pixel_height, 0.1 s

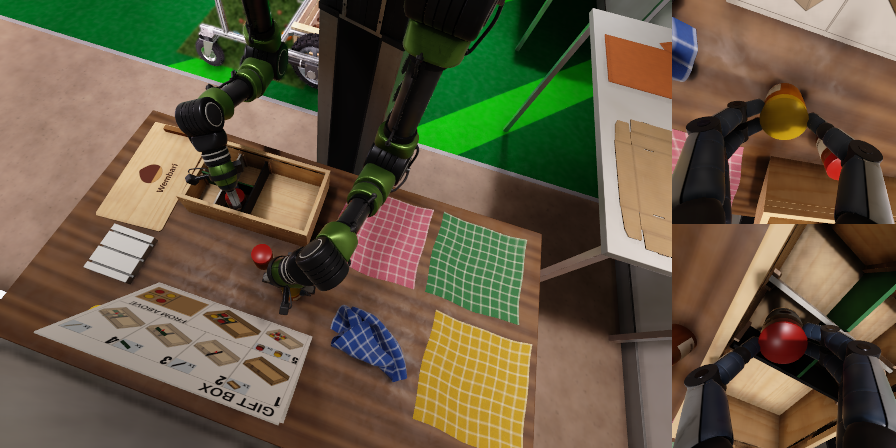R -226 741 413, 0 100 0, -42 0 91, 43, tips 0 -33 145, 12 28 146, -12 28 146. L -57 751 171, 0 100 0, -99 0 14, 43, tips 0 32 145, 12 -29 146, -12 -29 146. Base. Camera 813, 6 91 41, 100 -7 0

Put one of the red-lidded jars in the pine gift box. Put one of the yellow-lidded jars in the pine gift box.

R234196068500500500485t500515497i500488497m500488497 L291285062500500500485t500485497i500512497m500512497 B500500500
